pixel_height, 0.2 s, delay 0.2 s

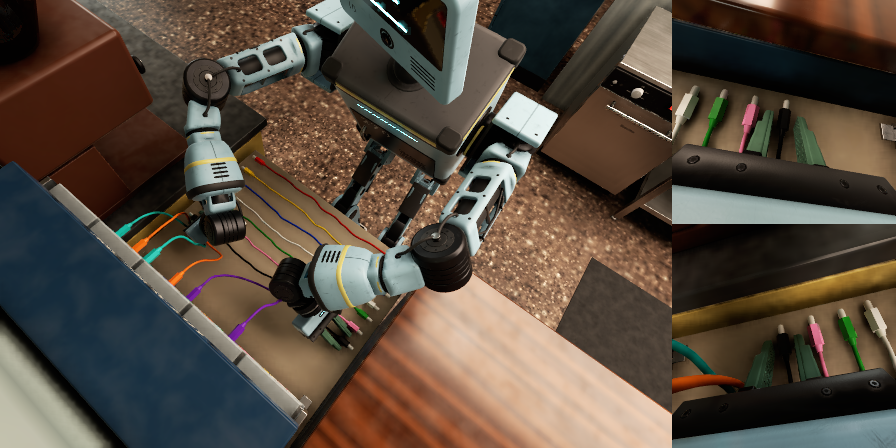R -305 884 443, -54 71 45, 63 -1 78, 26. L 71 884 143, 56 69 -45, -63 1 -78, 28. Base. Camera 899, 6 89 45, 100 -7 0

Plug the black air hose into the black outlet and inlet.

R197218015500500500474 L340337016500500500472 B500500500
